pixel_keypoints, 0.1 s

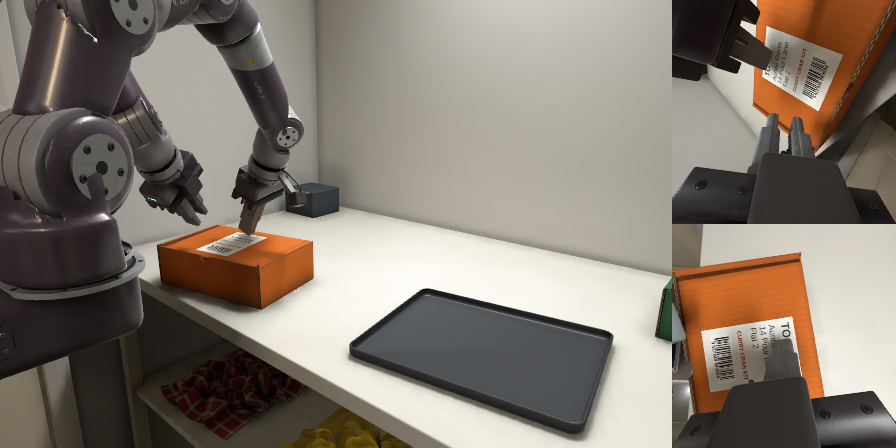R -171 3 958, -35 76 55, 50 -35 79, 0. L -254 -19 891, 16 54 82, -39 80 -46, 14. Base. Camera 362, -1 -96 -27

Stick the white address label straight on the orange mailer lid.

R421424480401504479410497484 L315401548339474543349452543 B500500500
